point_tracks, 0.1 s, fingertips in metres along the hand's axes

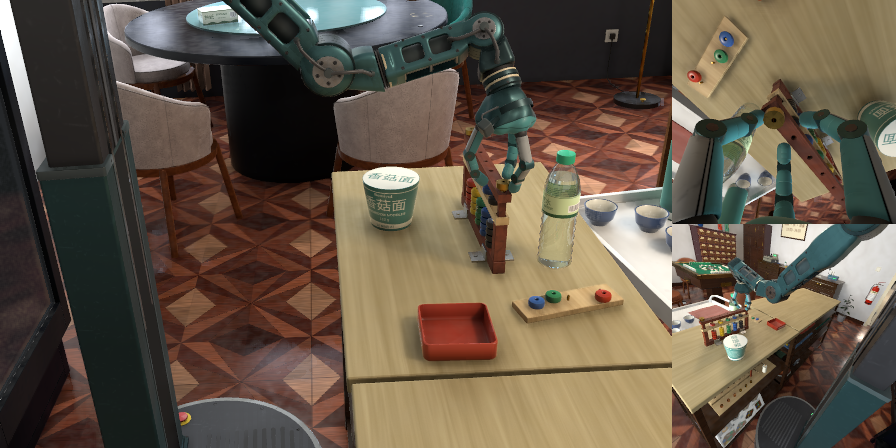R 287 -81 1263, 4 89 46, -47 -39 79, 45, tips 0 -33 153, 26 15 152, -26 15 153. Base. Camera 1492, -4 -89 -46
0: (505.0, 110.1, 1.208)
1: (512.5, 182.8, 1.237)
2: (488.2, 170.2, 1.289)
3 thumb: (0.000, -0.033, 0.153)
4 index: (0.026, 0.015, 0.152)
5 middle: (-0.026, 0.015, 0.153)
base: (0.000, 0.000, 0.000)

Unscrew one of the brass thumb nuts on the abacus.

0: (507.9, 107.2, 1.221)
1: (514.7, 178.9, 1.252)
2: (491.6, 167.1, 1.301)
3 thumb: (0.000, -0.028, 0.152)
4 index: (0.026, 0.014, 0.152)
base: (0.000, 0.000, 0.001)
